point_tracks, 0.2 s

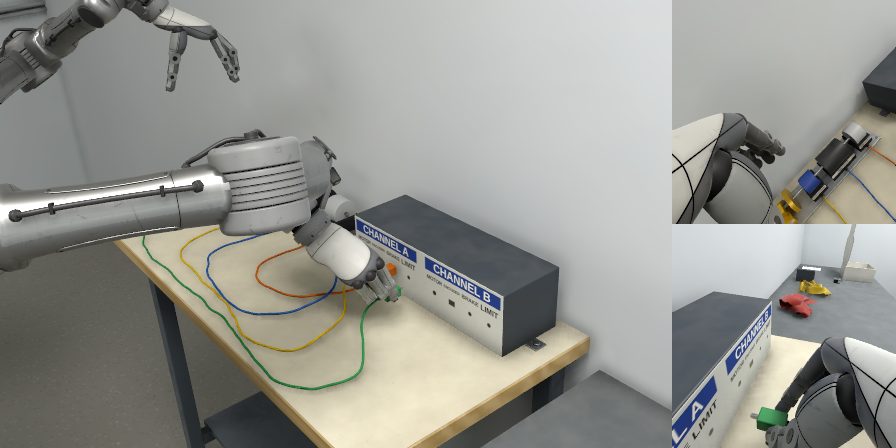R 81 108 1183, 49 62 61, 52 35 -78, 5, tips 16 35 134, 17 64 136, 7 49 68, -12 47 60. L -256 -275 1416, 8 89 46, -93 23 -29, 104, tips 9 10 133, 25 -112 135, 7 -113 135, -11 -113 131. Camera 703, -8 -88 -46
0: (349.2, 245.5, 1.110)
1: (381.0, 287.1, 1.193)
2: (390.0, 293.7, 1.173)
3: (0.016, 0.035, 0.134)
4: (0.017, 0.064, 0.136)
5: (0.007, 0.049, 0.068)
6: (-0.012, 0.047, 0.060)
10: (190.8, 15.6, 1.361)
11: (169.2, 85.0, 1.398)
12: (232.6, 73.5, 1.434)
13: (0.009, 0.010, 0.133)
14: (0.025, -0.112, 0.135)
15: (0.007, -0.113, 0.135)
16: (-0.011, -0.113, 0.131)

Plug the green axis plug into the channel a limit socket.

0: (351.2, 238.4, 1.137)
1: (382.9, 280.2, 1.218)
2: (390.0, 285.2, 1.203)
3: (0.017, 0.048, 0.130)
4: (0.019, 0.051, 0.132)
5: (0.007, 0.049, 0.069)
10: (190.8, 15.6, 1.361)
11: (169.3, 85.0, 1.398)
12: (232.6, 73.5, 1.434)
